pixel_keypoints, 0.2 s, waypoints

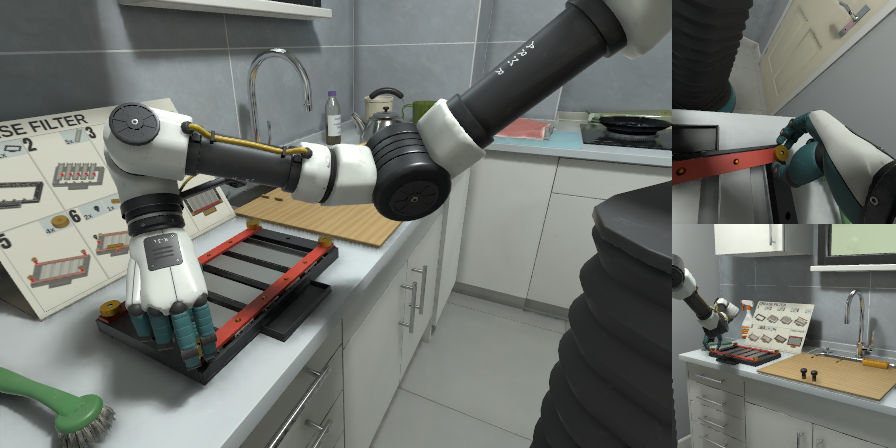R -165 141 448, 2 90 43, 43 38 -82, 27, tips 15 26 124, 24 68 125, 6 68 125, -10 40 66, -21 39 60. Base. Camera 359, -2 -90 -43

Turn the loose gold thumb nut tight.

R340545497359660490362691504t500505500i500497500m500495500r500500500l501500500 B500500500
